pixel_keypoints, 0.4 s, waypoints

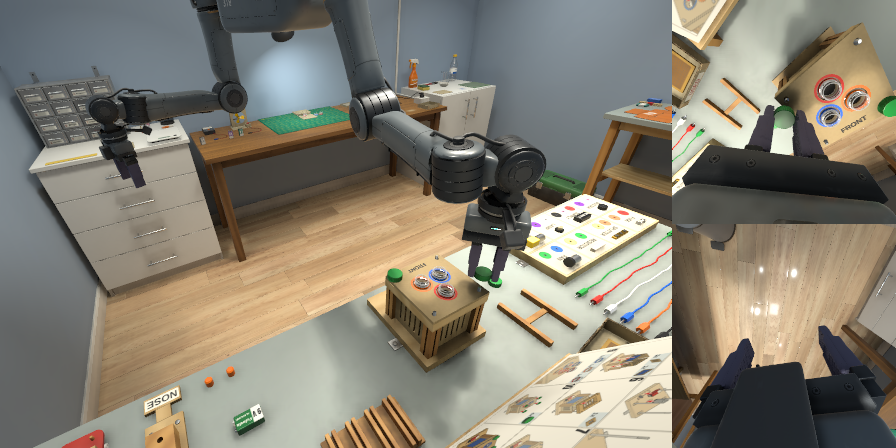R -632 -141 998, 5 84 54, -76 -32 57, 94. L 271 84 589, 5 84 55, -92 -17 36, 29. Base. Camera 565, -5 -84 -54

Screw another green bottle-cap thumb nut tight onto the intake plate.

R281375500 L658500488633582478655582502
